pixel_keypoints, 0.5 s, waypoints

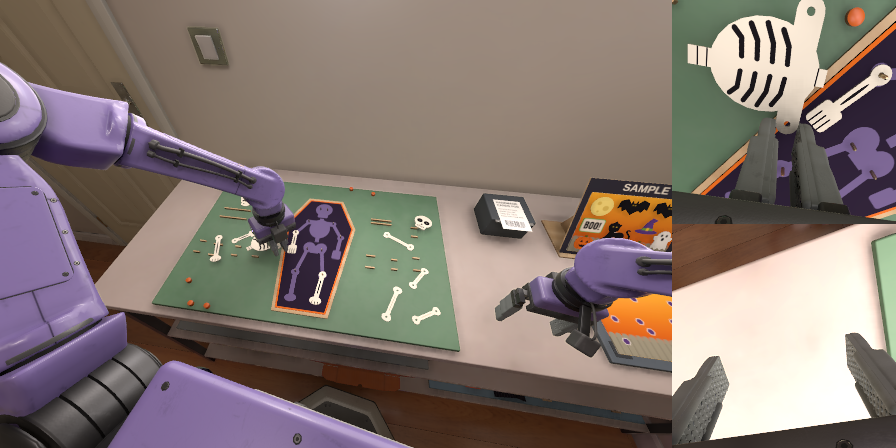R 390 194 502, 0 64 77, -96 -22 18, 94. L -150 62 654, -2 65 76, 82 -42 38, 16. Base. Head 16 50. Camera 1409, 0 -64 -77

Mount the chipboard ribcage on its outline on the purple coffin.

R733604499721653499660629499 L491447613493490597491497600 B500500500
